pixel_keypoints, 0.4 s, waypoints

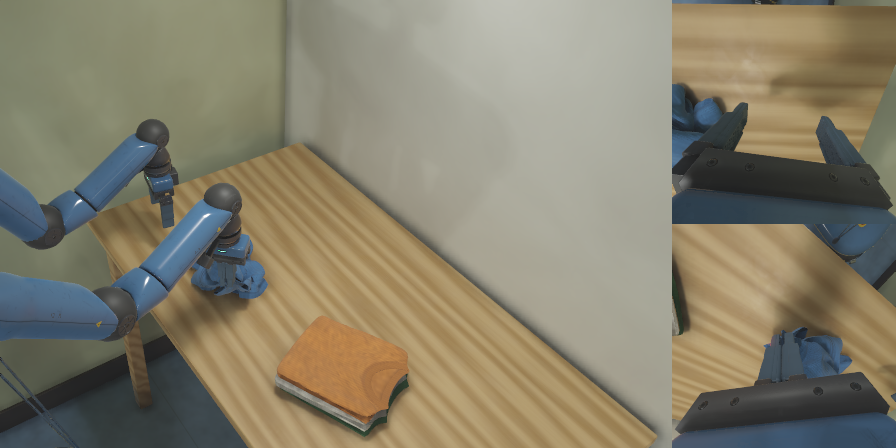R -241 122 1559, -6 75 65, -98 -16 9, 5. L -439 -34 1766, -6 77 64, -45 -59 67, 94. Base. Camera 2016, 6 -77 -64

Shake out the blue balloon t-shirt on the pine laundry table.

R388492481396552486388548487 L322420500
